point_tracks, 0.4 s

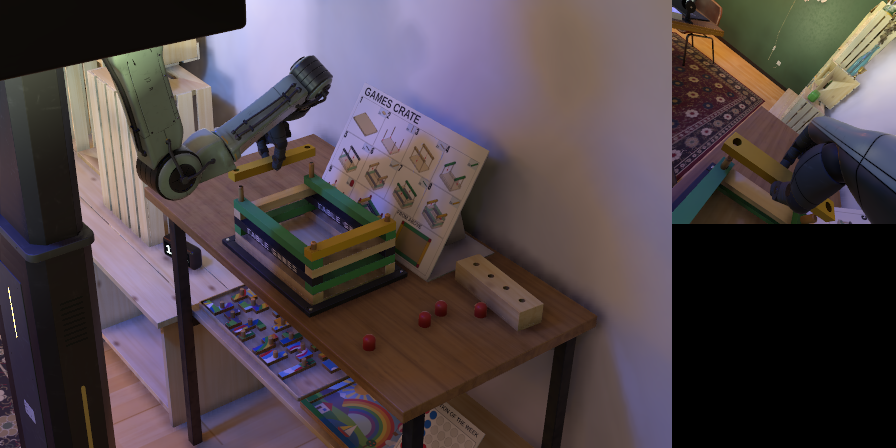R -139 -141 2347, 0 85 52, -58 -43 69, 8, tips 20 38 148, 21 77 150, 8 54 76, -13 52 68. Base. Camera 1289, 0 -85 -52
0: (269.3, 107.5, 2.284)
1: (274.4, 160.5, 2.337)
2: (267.3, 155.5, 2.357)
3: (0.020, 0.038, 0.148)
4: (0.021, 0.077, 0.150)
5: (0.008, 0.054, 0.076)
6: (-0.013, 0.052, 0.068)
base: (0.000, 0.000, 0.000)

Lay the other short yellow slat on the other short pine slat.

0: (273.2, 117.2, 2.291)
1: (277.1, 168.8, 2.348)
2: (272.2, 165.2, 2.362)
3: (0.022, 0.060, 0.141)
4: (0.024, 0.055, 0.142)
